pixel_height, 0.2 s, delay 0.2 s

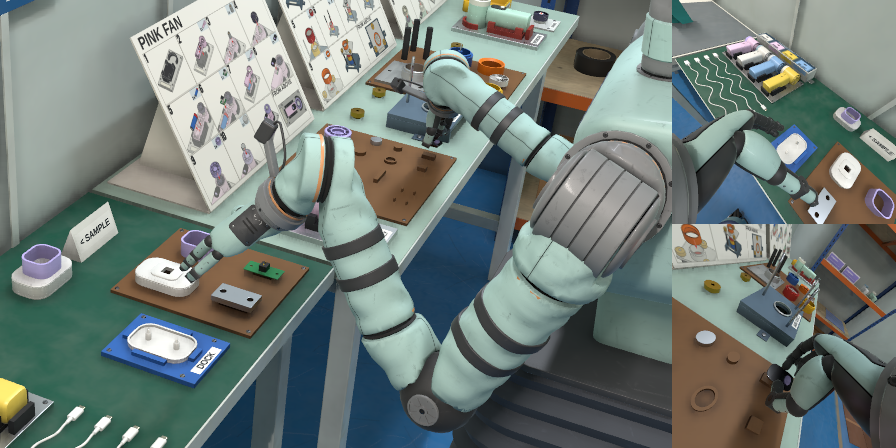R 259 864 1817, -15 99 8, 47 0 88, 11, tips 14 23 91, 15 54 92, 5 38 53. L -74 722 1180, -26 66 71, 65 -43 63, 81, tips 13 10 103, 18 -89 104, 3 -90 105. Base. Camera 897, 5 50 87, 100 -10 0

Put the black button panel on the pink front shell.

R416135066500498500489t500509496i502490495m500500500 L217242175500500500500 B500500500
